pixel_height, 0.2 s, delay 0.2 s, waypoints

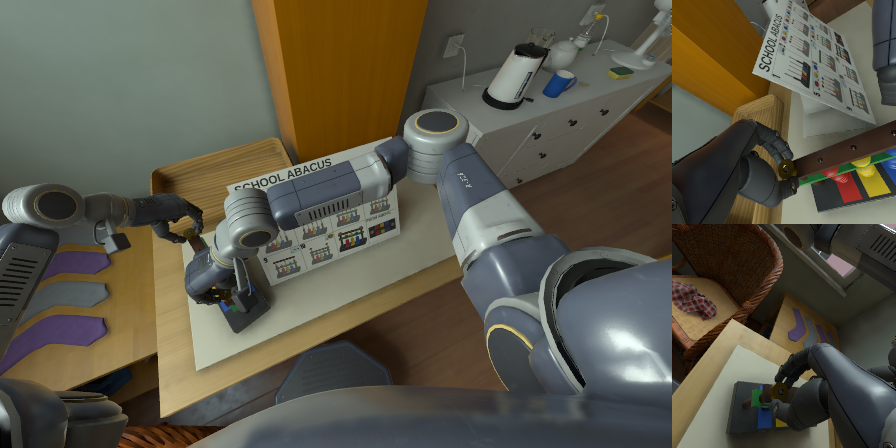R -225 500 152, 0 100 0, -96 0 -26, 21, tips 15 29 124, 24 65 125, 6 65 125, -9 40 63, -22 39 58. L -346 502 295, 0 100 -1, -63 0 -78, 22, tips 16 -27 124, 24 -64 125, 6 -65 125, -10 -40 66, -21 -39 59. Base. Head -11 57. Camera 690, 0 84 54, 100 0 0

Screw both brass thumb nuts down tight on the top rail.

R224292189500575500485t503518495i498490497m499490496r500500496l501501497 L188231189500575501483t501477493i499509498m500509496r500500494l501499496 B500500500 E499500
